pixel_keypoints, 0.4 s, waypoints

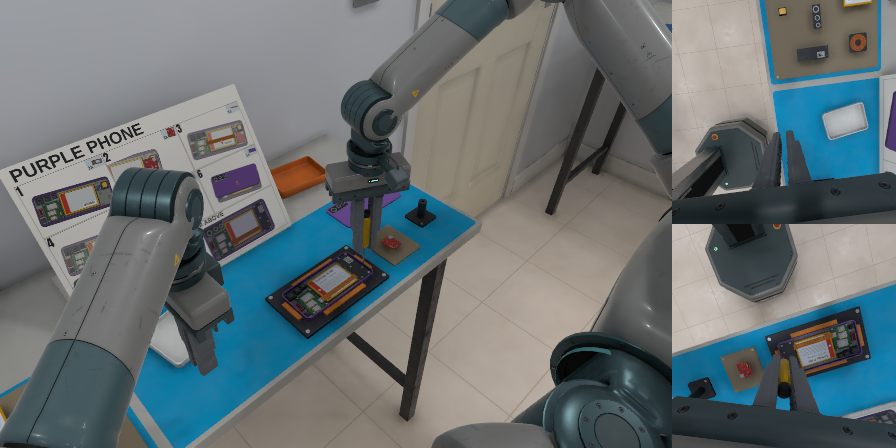R 50 33 897, 0 76 65, -96 19 -22, 14. L -174 177 663, 0 75 66, -70 -47 54, 9. Base. Camera 1545, 0 -75 -66

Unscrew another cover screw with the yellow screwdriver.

R530447500531531492522524510 L350611500360688502374711498 B500500500
